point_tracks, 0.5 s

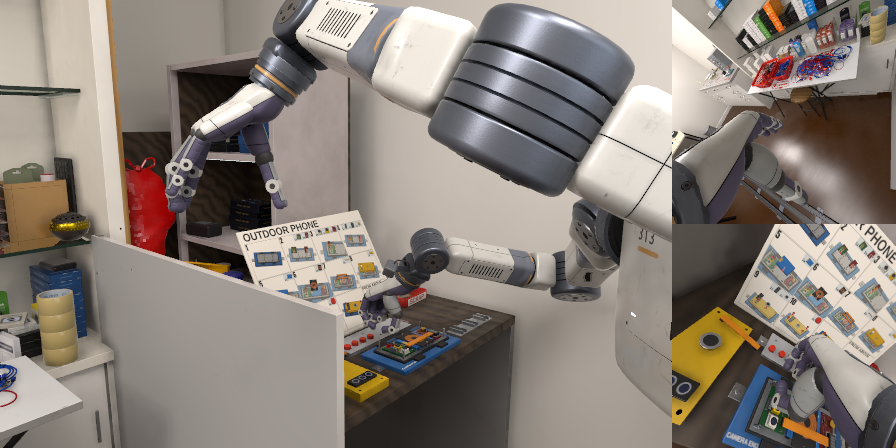R 94 235 1122, -4 99 13, -72 -12 68, 8, tips 18 30 107, 18 63 108, 7 43 74, -10 40 66, -21 39 59. L -127 -29 628, 1 98 18, 100 -1 1, 96, tips 15 12 123, 21 -106 124, 4 -106 125, -13 -107 122, -28 -104 102. Base. Camera 1311, -1 -98 -18
0: (381.1, 277.4, 1.106)
1: (383.4, 333.3, 1.112)
2: (373.3, 329.9, 1.132)
3: (0.018, 0.030, 0.107)
4: (0.018, 0.063, 0.108)
5: (0.007, 0.043, 0.074)
6: (-0.010, 0.040, 0.066)
7: (-0.021, 0.039, 0.059)
10: (225.2, 97.1, 0.606)
11: (277.8, 198.4, 0.629)
12: (181.8, 199.3, 0.628)
13: (0.015, 0.012, 0.123)
14: (0.021, -0.106, 0.124)
15: (0.004, -0.106, 0.125)
16: (-0.013, -0.107, 0.122)
17: (-0.028, -0.104, 0.102)
base: (0.000, 0.000, 0.000)

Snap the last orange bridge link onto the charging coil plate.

0: (337.8, 290.1, 1.085)
1: (337.2, 347.8, 1.085)
2: (327.9, 344.1, 1.104)
3: (0.018, 0.030, 0.106)
10: (225.2, 97.2, 0.606)
11: (277.9, 198.5, 0.629)
12: (181.9, 199.5, 0.627)
